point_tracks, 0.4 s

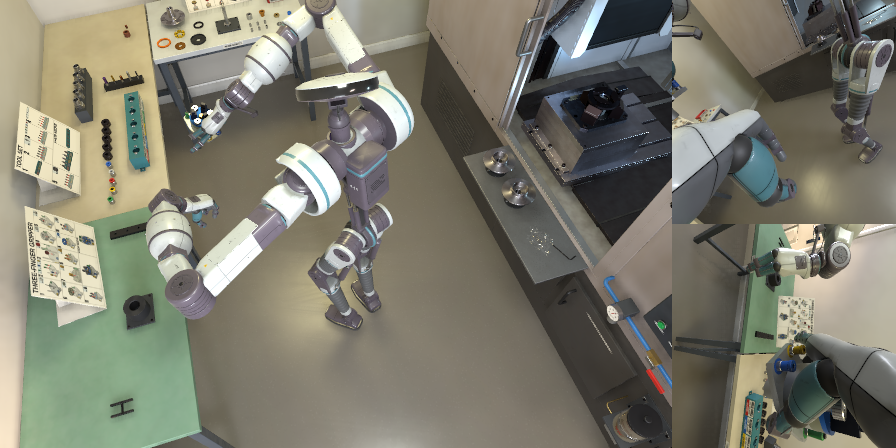R -524 -393 1977, -53 -5 85, -56 77 -30, 112, tips 23 15 156, 38 178 119, 2 116 153. L -506 -19 1945, 4 53 85, -64 66 -39, 19, tips 22 -31 153, 23 -85 155, 9 -55 93. Base. Camera 1805, -5 -53 -84
0: (214.8, 122.3, 1.875)
1: (215.7, 114.5, 1.997)
2: (194.9, 137.7, 1.958)
3: (0.023, 0.015, 0.156)
4: (0.038, 0.178, 0.119)
5: (0.002, 0.116, 0.153)
10: (199.6, 201.1, 1.843)
11: (204.1, 221.5, 1.937)
12: (211.4, 215.1, 1.953)
13: (0.022, -0.031, 0.153)
14: (0.023, -0.085, 0.155)
15: (0.009, -0.055, 0.093)
base: (0.000, 0.000, 0.000)

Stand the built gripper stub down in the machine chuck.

0: (215.2, 121.4, 1.869)
1: (214.9, 115.1, 1.989)
2: (196.4, 135.5, 1.954)
3: (0.015, 0.026, 0.154)
5: (0.001, 0.103, 0.152)
10: (200.1, 201.1, 1.842)
11: (204.5, 221.5, 1.936)
12: (211.8, 215.0, 1.951)
14: (0.022, -0.085, 0.154)
base: (0.000, 0.000, -0.260)
